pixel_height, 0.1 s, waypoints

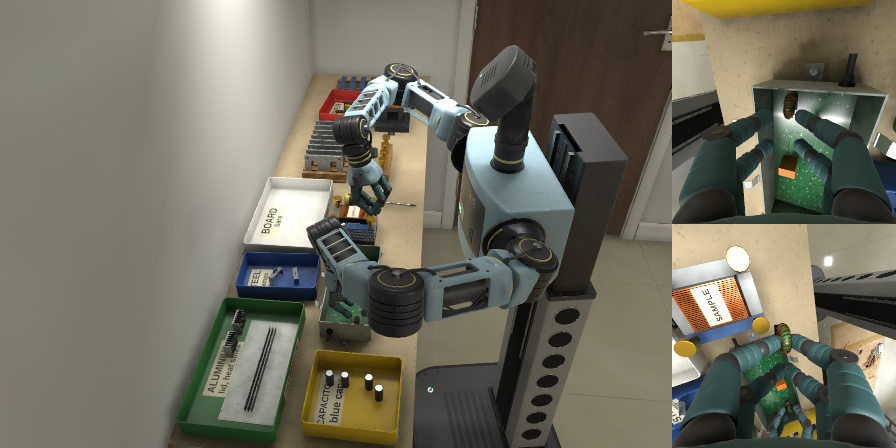R 56 913 1172, 24 97 -10, 90 -26 -35, 4, tips 18 -9 129, 19 12 130, -19 5 130, -19 -4 130. L 2 1006 919, 26 96 -4, -95 27 14, 21, tips 19 19 131, 19 -19 131, -19 -19 131, -19 19 131. Base. Camera 1069, -3 64 77, 100 5 0

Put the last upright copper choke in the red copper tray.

R373205156500500500496t500535472i500450441m500454442r500546438 L356312042500500501489t500495500i500506500m500505500r500495500 B500500500
